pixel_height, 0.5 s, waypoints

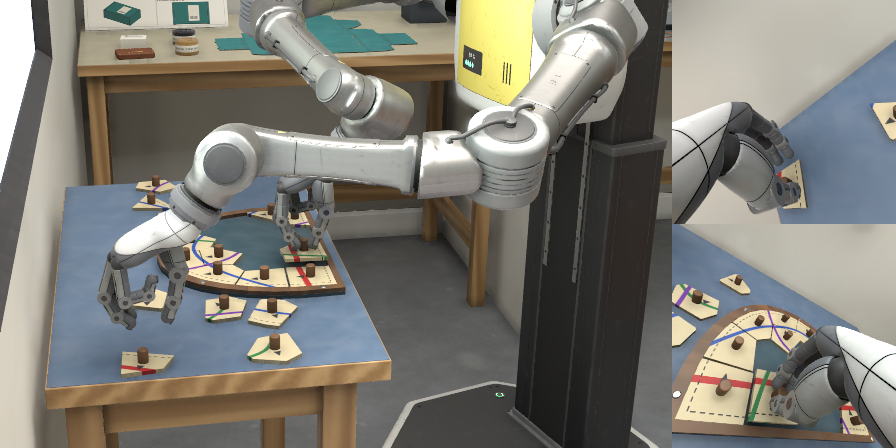R -40 635 1562, 1 100 1, -98 0 18, 7, tips 17 40 134, 25 63 134, 7 62 135, -11 45 64. L -229 618 1268, 1 100 1, 99 -1 13, 30, tips 15 -28 134, 25 -73 135, 7 -74 135, -11 -43 71. Base. Camera 679, 0 36 93, 100 -1 0

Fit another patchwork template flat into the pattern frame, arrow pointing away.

R304238044500500500493t499503499i499500500m500498499r500500501 L141334044499504500501t500500500i500501500m500500500r500500500 B500500500
